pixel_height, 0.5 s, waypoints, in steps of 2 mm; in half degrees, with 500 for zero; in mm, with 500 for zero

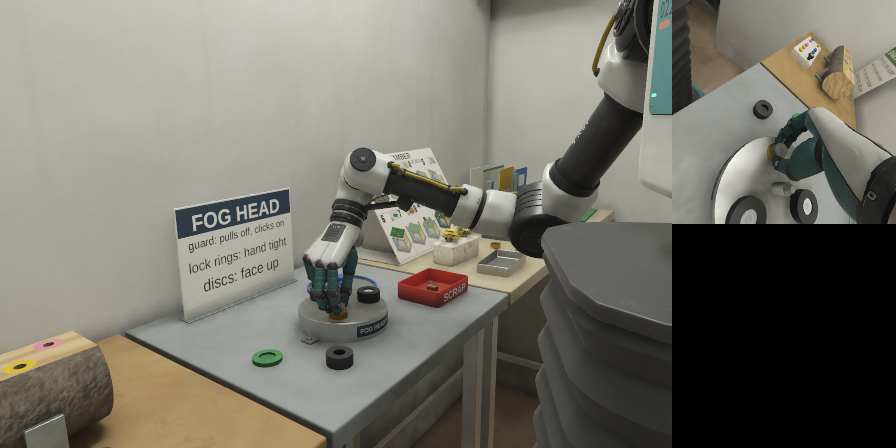R -7 315 804, 0 100 0, -55 0 -84, 17, tips 15 30 124, 24 62 126, 7 62 125, -10 43 56, -22 41 51. Camera 1234, -1 21 98, 100 3 0

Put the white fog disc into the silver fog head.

R336293468500500500535t500481500i500521500m500523500r500499504l501497503
